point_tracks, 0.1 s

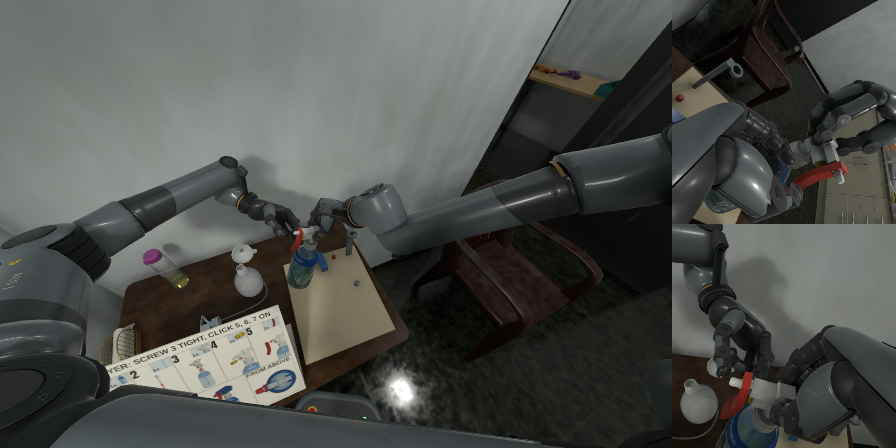R -53 19 566, -49 66 56, -21 -72 66, 11, tips 15 34 123, 25 61 125, 6 63 125, -13 53 120. L -126 23 590, 50 68 -54, -71 -2 -70, 20, tips 17 -29 123, 25 -65 124, 6 -65 125, -13 -40 66. Base. Head 6 49. Camera 804, 0 -66 -75
0: (337.9, 195.9, 0.498)
1: (315.0, 235.3, 0.555)
2: (313.2, 226.1, 0.576)
3: (0.015, 0.034, 0.123)
4: (0.025, 0.061, 0.125)
5: (0.006, 0.063, 0.125)
6: (-0.013, 0.053, 0.120)
10: (271.2, 203.0, 0.654)
11: (280.5, 231.7, 0.576)
12: (293.6, 231.7, 0.604)
13: (0.017, -0.029, 0.123)
14: (0.025, -0.065, 0.124)
15: (0.006, -0.065, 0.125)
16: (-0.013, -0.040, 0.066)
base: (0.000, 0.000, 0.000)
head: (0.100, 0.849)

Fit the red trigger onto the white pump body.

0: (339.4, 194.5, 0.497)
1: (315.7, 231.8, 0.559)
2: (314.8, 225.9, 0.572)
3: (0.020, 0.063, 0.110)
4: (0.023, 0.042, 0.117)
5: (0.006, 0.052, 0.121)
6: (-0.013, 0.051, 0.119)
10: (268.6, 193.0, 0.642)
11: (277.6, 221.8, 0.564)
12: (295.4, 221.0, 0.602)
13: (0.017, -0.021, 0.123)
14: (0.026, -0.072, 0.124)
15: (0.006, -0.072, 0.125)
head: (0.101, 0.848)
